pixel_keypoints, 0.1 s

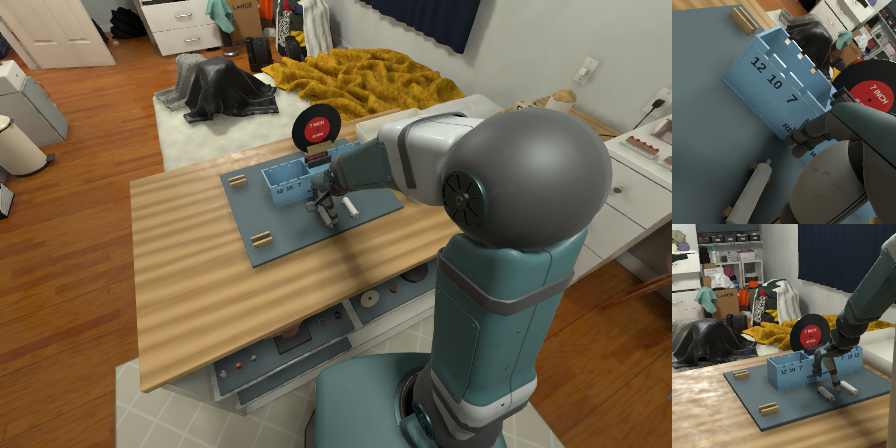R -30 -48 761, 5 60 80, -44 -70 56, 96, tips 15 -12 123, 20 106 124, 4 101 126. Base. Camera 628, 0 -62 -78

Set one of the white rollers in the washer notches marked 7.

R484423500496489509481455492t500499500i495500500m501445463
